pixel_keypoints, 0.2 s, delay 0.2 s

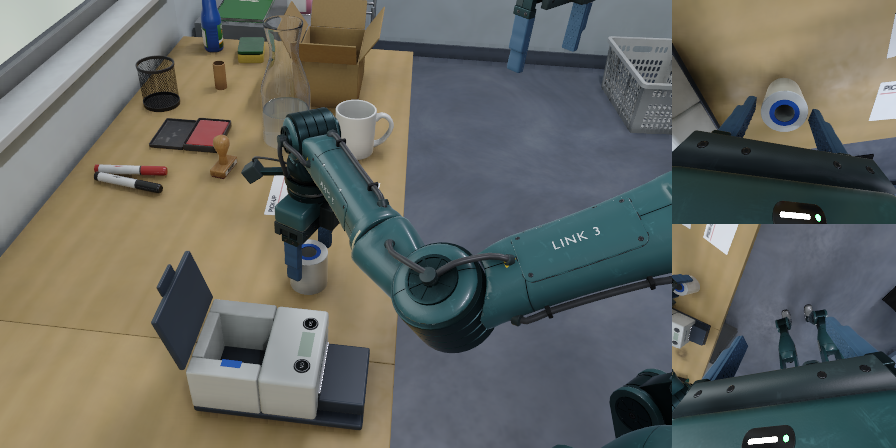R 285 -236 823, -2 78 63, 79 -37 49, 110. L -38 46 900, -3 76 65, 51 -54 67, 74. Camera 660, 2 -78 -63

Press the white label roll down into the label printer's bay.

L473448501487522494460567508
